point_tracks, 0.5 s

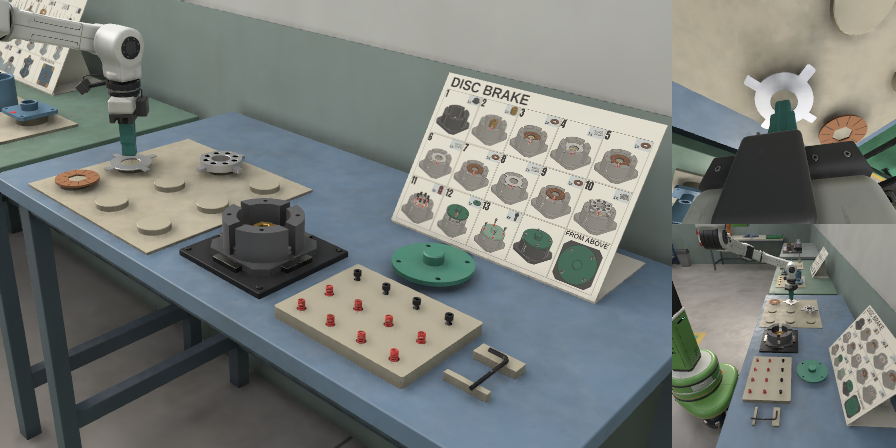R -442 -159 1683, -3 90 43, 3 43 -90, 0. Base. Camera 641, 3 -90 -43
0: (123.4, 93.9, 1.631)
1: (129.2, 146.8, 1.692)
2: (127.3, 150.1, 1.674)
base: (0.000, 0.000, 0.000)

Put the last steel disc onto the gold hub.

0: (124.6, 101.8, 1.638)
1: (130.3, 154.2, 1.699)
2: (128.4, 157.5, 1.681)
